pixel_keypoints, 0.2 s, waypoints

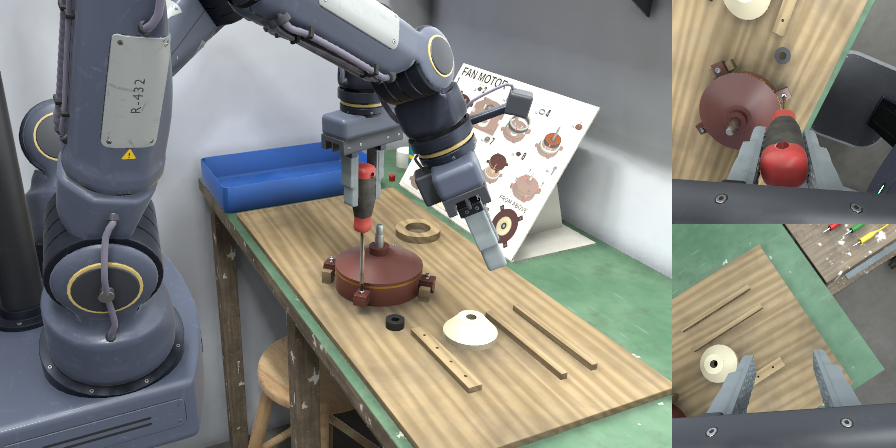R 175 24 790, 44 83 34, -8 41 -91, 52. L 37 -44 990, 0 91 41, -76 27 -59, 33. Base. Camera 568, 0 -91 -41

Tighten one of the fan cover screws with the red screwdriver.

R612393500649510500656552500 L526330501520456510531451490 B500500500
